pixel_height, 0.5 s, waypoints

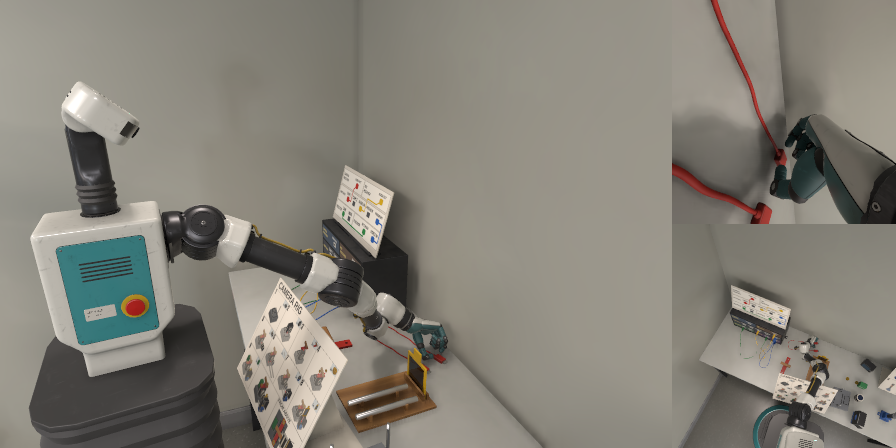R 292 814 1092, 41 73 -54, 80 -1 60, 17, tips 17 24 106, 17 69 108, 6 44 74, -10 40 66, -21 39 59. Base. Camera 824, -1 33 94, 100 2 0

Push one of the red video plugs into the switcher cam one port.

R437358002500500500501t499498500i500501500m500500500r500500501l500500501 B500500500
